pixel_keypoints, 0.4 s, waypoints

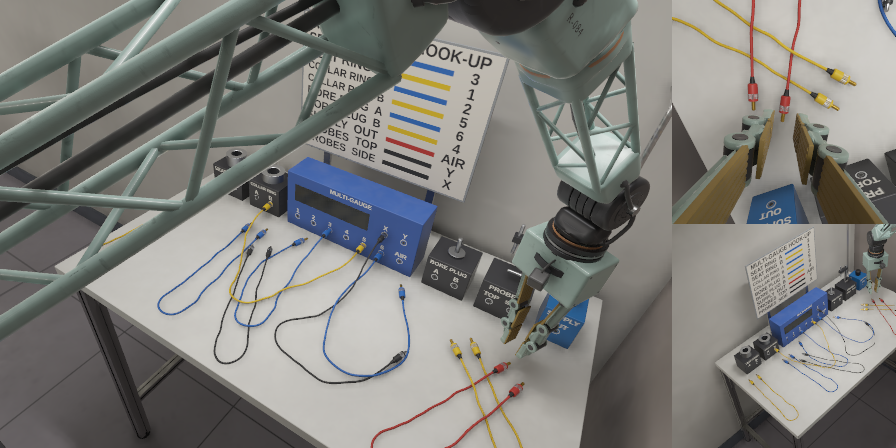R 348 218 837, -9 78 62, -50 -57 65, 26. Base. Camera 754, 8 -78 -62

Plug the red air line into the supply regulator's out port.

R687639526674713524657686524 B500500500
